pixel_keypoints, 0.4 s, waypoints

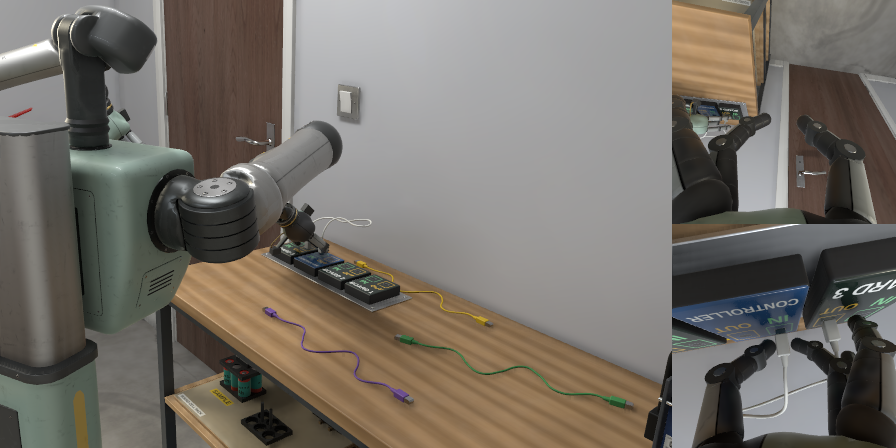R -43 58 1758, 49 48 73, -65 -36 67, 16, tips 0 -18 143, 23 78 145, 0 16 145, -23 78 145. L -513 -148 1669, 28 78 57, -70 -25 67, 29, tips 0 24 145, 23 -103 129, 0 -23 147, -23 -103 129. Base. Camera 1427, 4 -95 -30

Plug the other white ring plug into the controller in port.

R467484502486532501480525498t500500500i500500500m500500500r500500500 L273349500289408501301413498t500499500i500500500m500501500r500499500 B500500500
